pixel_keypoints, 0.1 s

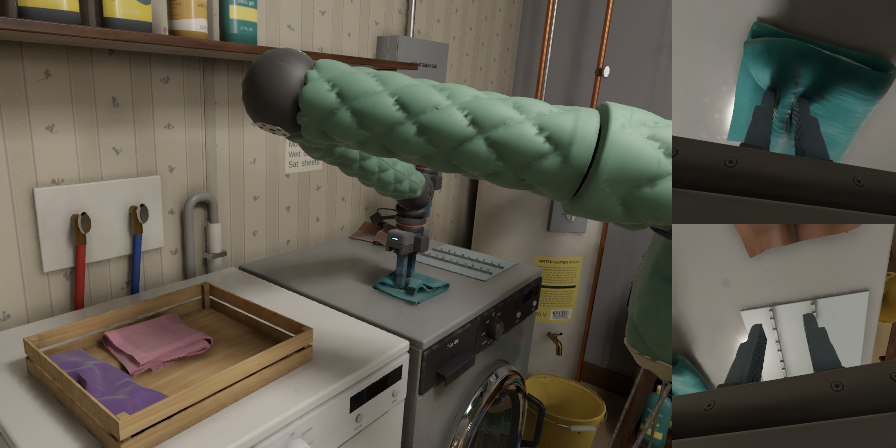R 246 -28 1431, -4 97 26, 62 -18 76, 38. L 158 129 1164, -7 97 22, 66 -12 74, 20. Base. Camera 449, 4 -97 -26

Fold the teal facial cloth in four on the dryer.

R588422500 L571508496574578506558587488 B500500500
